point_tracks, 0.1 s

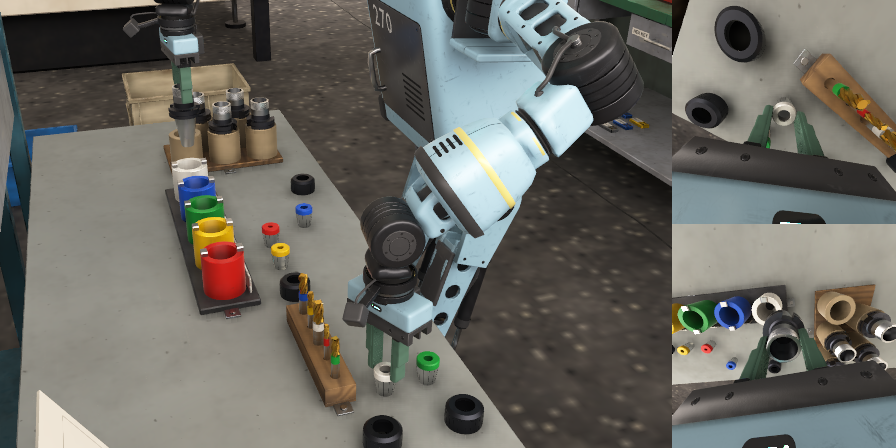R -300 -257 1537, 0 88 48, -42 -43 80, 40. L 69 192 1070, 0 88 48, -69 -35 64, 31. Base. Camera 727, 0 -88 -48
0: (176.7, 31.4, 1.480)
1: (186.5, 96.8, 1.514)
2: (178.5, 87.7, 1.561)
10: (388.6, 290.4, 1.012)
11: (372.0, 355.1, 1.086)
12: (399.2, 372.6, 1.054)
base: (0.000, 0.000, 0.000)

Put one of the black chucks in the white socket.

0: (177.6, 32.8, 1.464)
1: (188.8, 98.0, 1.502)
2: (177.9, 90.6, 1.539)
10: (389.1, 290.3, 1.012)
11: (374.7, 356.6, 1.083)
12: (396.9, 370.8, 1.057)
